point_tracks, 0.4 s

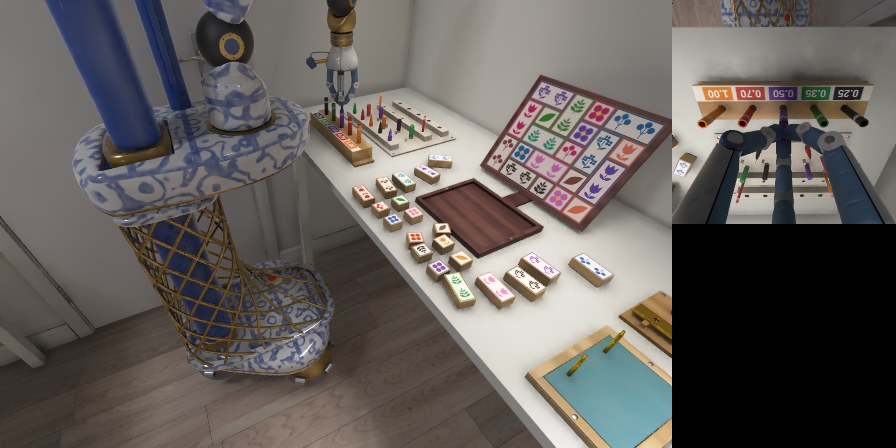R 17 -360 1006, 1 75 66, 8 -66 75, 2, tips 0 -9 145, 7 4 145, -8 4 145. Base. Camera 1312, -2 -76 -65
0: (340.7, 55.0, 0.927)
1: (340.6, 100.6, 0.998)
2: (341.1, 97.8, 1.014)
3: (0.000, -0.009, 0.145)
4: (0.007, 0.004, 0.145)
5: (-0.008, 0.004, 0.145)
base: (0.000, 0.000, 0.000)

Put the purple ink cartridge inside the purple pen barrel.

0: (340.7, 60.3, 0.935)
1: (340.7, 105.2, 1.007)
2: (341.1, 102.4, 1.022)
3: (0.000, 0.003, 0.138)
4: (-0.008, -0.005, 0.135)
5: (0.007, -0.005, 0.135)
